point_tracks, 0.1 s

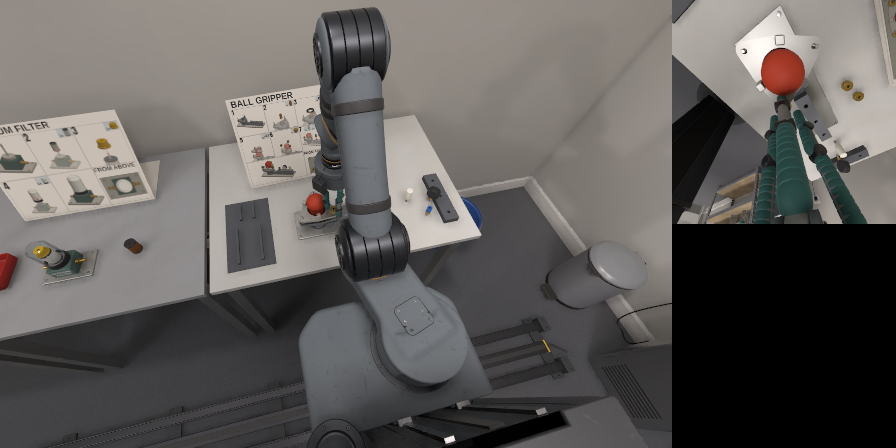R -3 -54 877, 0 52 86, -37 -79 48, 30. Camera 843, 0 -52 -85
0: (333.8, 179.5, 0.774)
1: (337.1, 211.6, 0.865)
2: (330.9, 199.0, 0.889)

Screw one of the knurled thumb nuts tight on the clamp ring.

0: (332.9, 180.3, 0.778)
1: (339.4, 210.3, 0.872)
2: (326.9, 201.4, 0.889)
